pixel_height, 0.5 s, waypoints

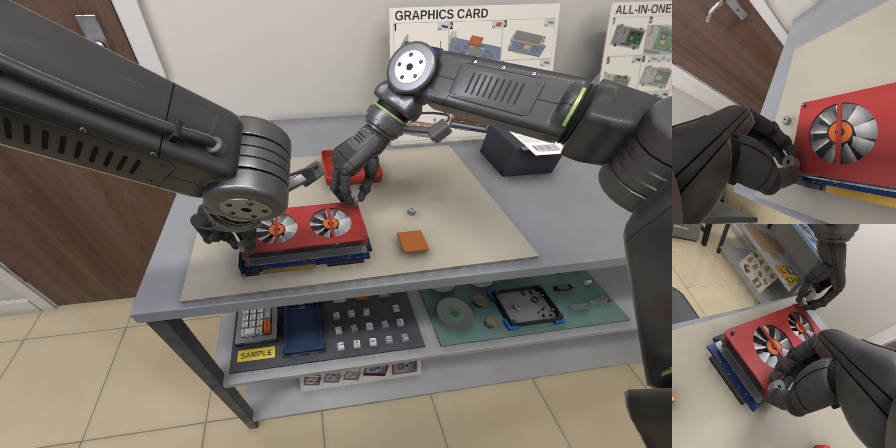R 31 319 386, 0 100 0, -90 0 -43, 8, tips 14 29 105, 21 48 106, 5 49 106, -8 36 47, -18 35 43. L -135 320 281, 1 100 0, 75 -1 -67, 9, tips 12 -28 104, 20 -50 105, 5 -50 105, -8 -35 47, -18 -35 43. Base. Camera 386, 0 71 71, 100 0 0

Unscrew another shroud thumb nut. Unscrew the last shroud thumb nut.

R353196066500540500512t499492500i500508500m501508500r500499502l500499501 L242243066499540501509t500505499i500494500m501494500r500501501l500501501 B500500500
